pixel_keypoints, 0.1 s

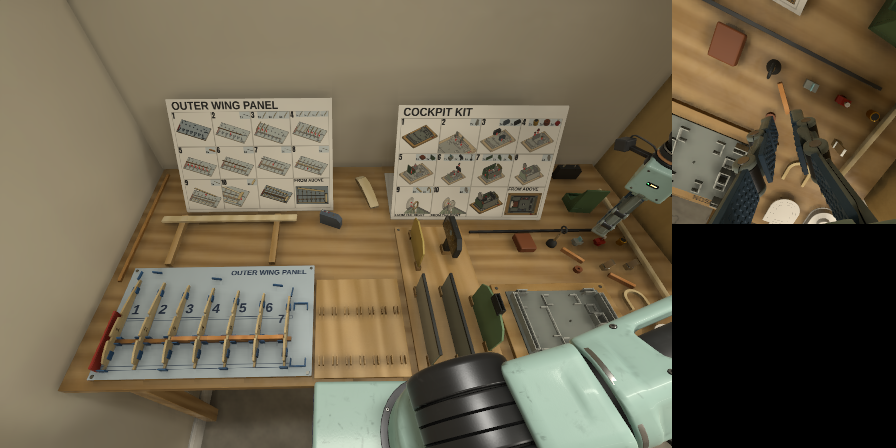R 609 1 704, 0 62 78, 75 -52 42, 18. Base. Head -1 52. Camera 1535, 0 -62 -78

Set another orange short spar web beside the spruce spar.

R806444505 B500500500
